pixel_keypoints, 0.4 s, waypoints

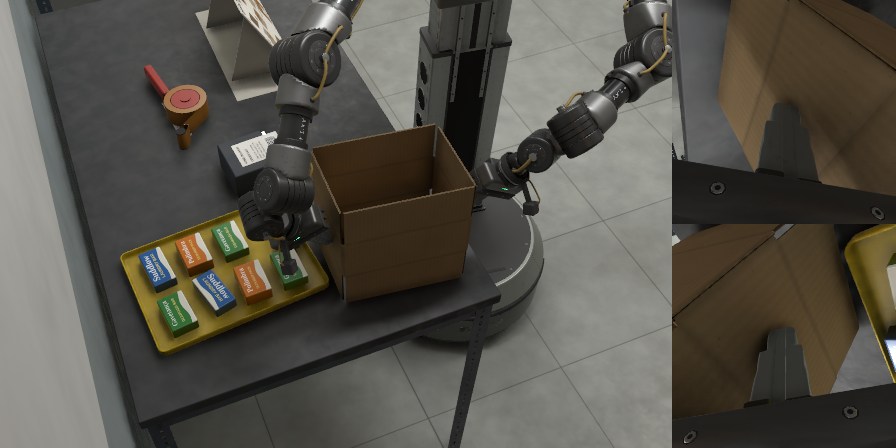R -21 28 1604, 55 21 81, -79 44 42, 0. L 260 -38 1651, -62 49 61, -73 -9 -67, 0. Base. Camera 1397, -2 -64 -77

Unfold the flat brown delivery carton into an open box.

R439489482481505482473514482 L676417499629462498635465498 B500500500
